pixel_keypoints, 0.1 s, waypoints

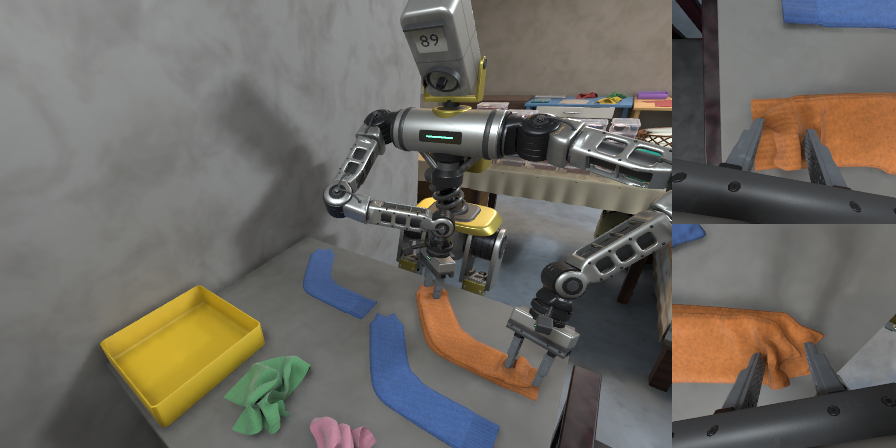R 277 186 942, 0 90 44, -20 -43 88, 46. L 391 307 683, -26 94 20, -59 -32 74, 46. Base. Camera 637, -8 -89 -45

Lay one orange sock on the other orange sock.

R600539507600604503588581510 L711643494 B500500500
